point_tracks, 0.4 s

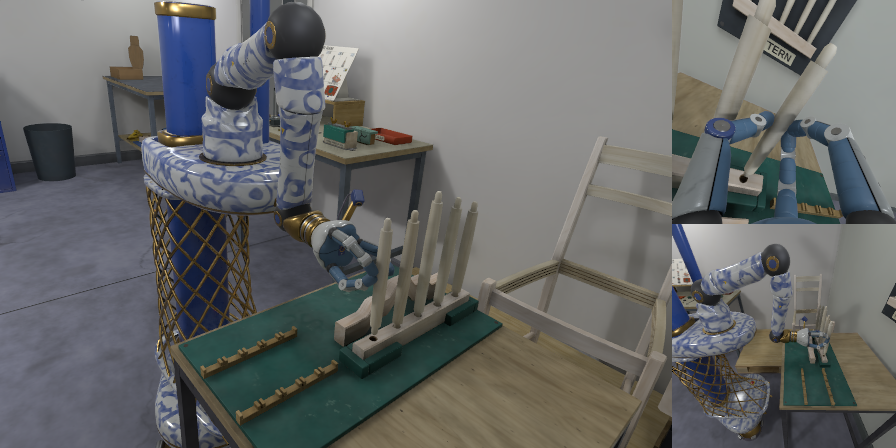R 63 75 674, 59 37 -72, -81 19 -56, 12, tips 0 -21 145, 6 9 141, -5 9 141. Base. Camera 493, 7 -92 -39
0: (330.8, 240.6, 0.761)
1: (383.3, 269.1, 0.683)
2: (367.7, 274.3, 0.665)
3: (0.000, -0.021, 0.145)
4: (0.006, 0.009, 0.141)
5: (-0.005, 0.009, 0.141)
base: (0.000, 0.000, 0.000)

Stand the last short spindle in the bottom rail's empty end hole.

0: (329.8, 250.1, 0.768)
1: (378.8, 280.4, 0.688)
2: (369.2, 283.8, 0.677)
3: (0.000, 0.005, 0.132)
4: (-0.011, -0.007, 0.126)
5: (0.012, -0.007, 0.126)
